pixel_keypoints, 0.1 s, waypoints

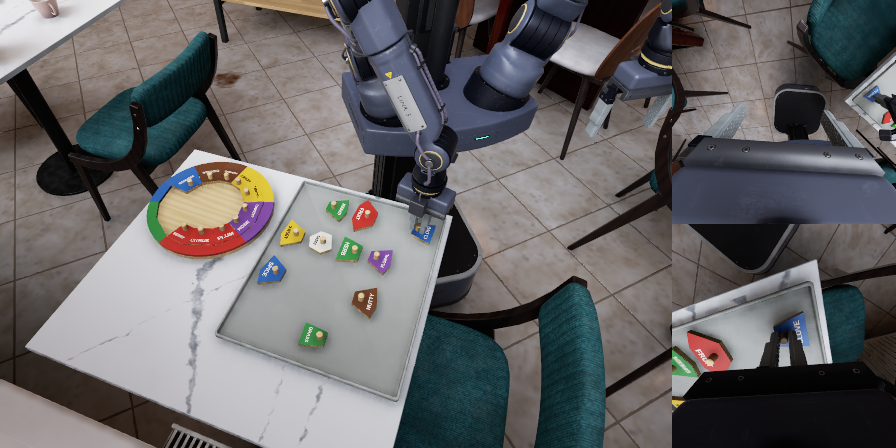R 184 4 975, 0 64 77, 84 41 -35, 13. L 528 -185 810, 0 64 77, -98 17 -14, 110. Base. Camera 1532, 0 -64 -77

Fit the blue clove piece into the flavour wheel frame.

R590445499577498498587505501 L818262500 B500500500
